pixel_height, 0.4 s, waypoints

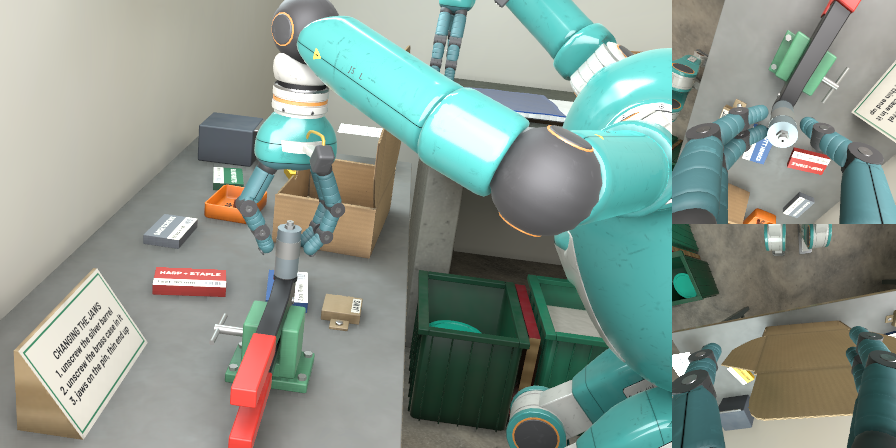R 199 201 1286, 0 100 0, -23 0 -97, 126, tips 0 -75 146, 12 74 147, -12 74 147. L -20 342 840, 0 100 -1, -93 -1 -36, 32, tips 0 25 145, 12 -24 147, -12 -24 147. Base. Camera 480, 4 35 93, 99 -10 0

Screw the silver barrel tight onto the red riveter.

L287238139501400501501t500500500i500499500m500500500
